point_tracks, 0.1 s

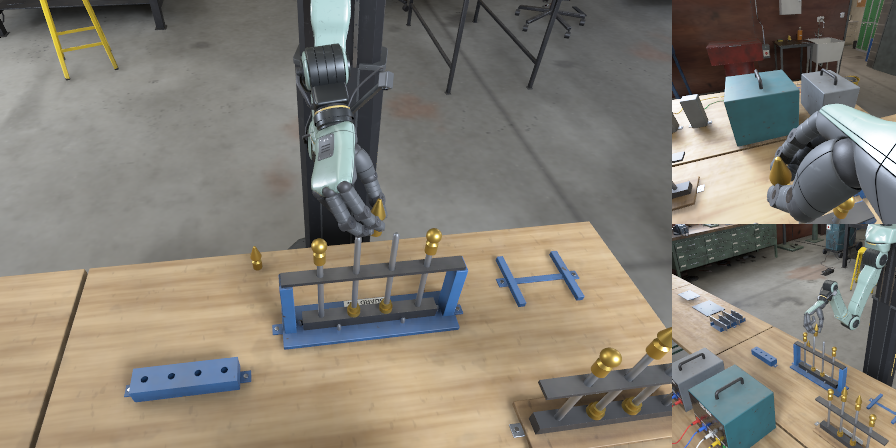R 65 -10 769, 53 74 41, -43 65 -62, 14, tips 20 39 148, 31 70 149, 8 74 150, -13 52 67. Camera 881, 1 -70 -72
0: (335.8, 159.3, 0.720)
1: (378.0, 210.6, 0.780)
2: (370.3, 223.6, 0.759)
3: (0.020, 0.039, 0.148)
4: (0.031, 0.070, 0.149)
5: (0.008, 0.074, 0.150)
6: (-0.013, 0.052, 0.067)

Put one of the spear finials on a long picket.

0: (355.4, 157.3, 0.734)
1: (394.7, 207.8, 0.793)
2: (391.4, 215.6, 0.781)
3: (0.021, 0.052, 0.145)
4: (0.030, 0.066, 0.148)
5: (0.008, 0.066, 0.147)
